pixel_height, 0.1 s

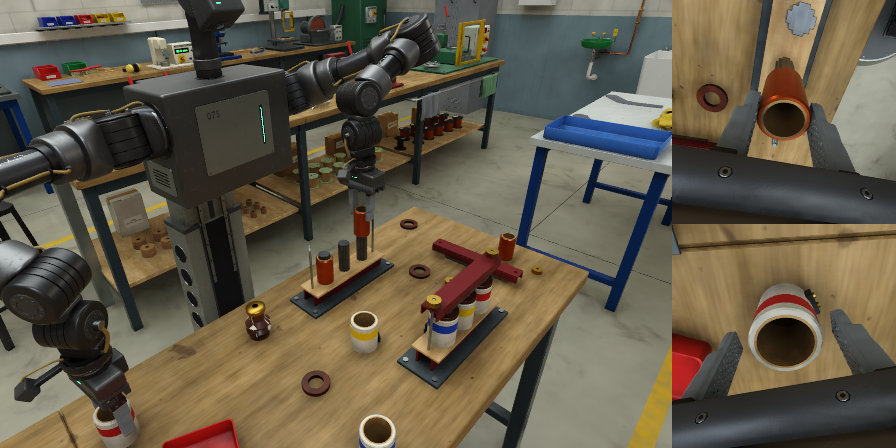R -406 632 467, 0 100 0, -81 0 58, 80. L 50 507 945, 0 100 0, -70 0 71, 42. Base. Camera 695, -2 49 87, 100 3 0

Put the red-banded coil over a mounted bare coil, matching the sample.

R112412063499500499465 L361217171500500500486 B500500500
